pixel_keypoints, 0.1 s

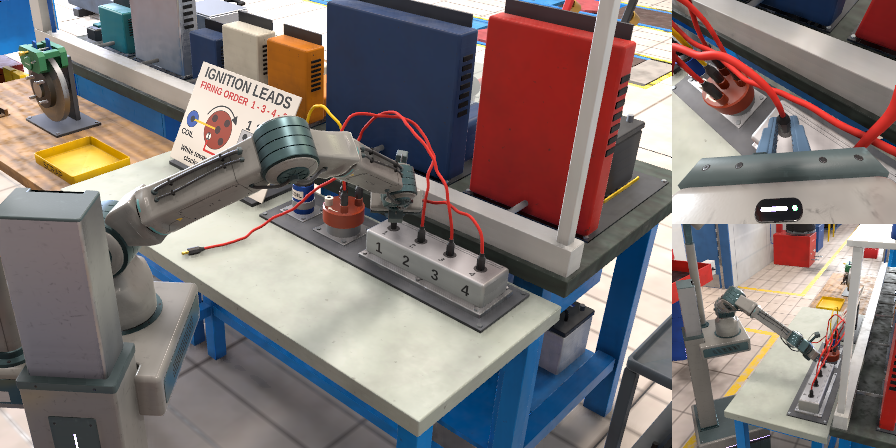R 136 -26 1779, 4 25 97, 100 4 -5, 17. Base. Camera 983, 1 -87 -49

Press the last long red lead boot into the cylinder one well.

R559475508552495507561496507 B500500500
